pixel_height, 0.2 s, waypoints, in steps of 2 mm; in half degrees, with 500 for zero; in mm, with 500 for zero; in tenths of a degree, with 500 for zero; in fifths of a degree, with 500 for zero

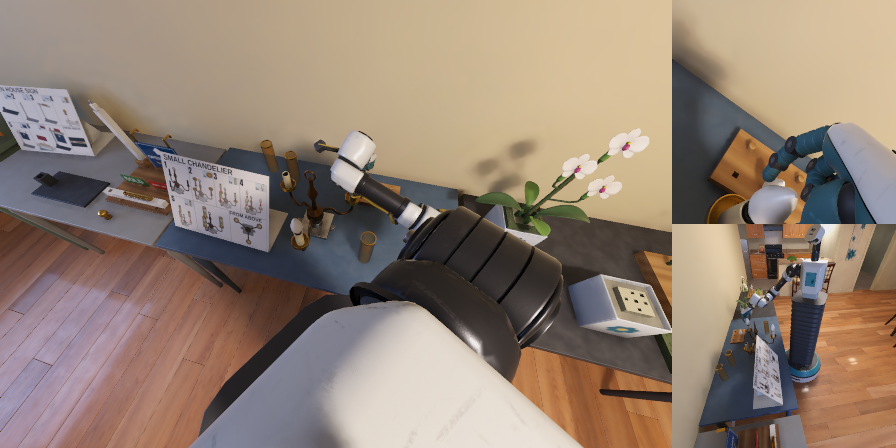R 63 565 552, 0 100 0, 27 0 96, 15, tips -2 26 124, 32 66 126, 7 45 69, -10 41 62, -22 40 56. Base. Head -44 57. Camera 1547, 0 84 54, 100 0 0

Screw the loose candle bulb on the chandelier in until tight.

R354175491500500500486t510515499i494485497m500500499r500500500l501500500 B501500500
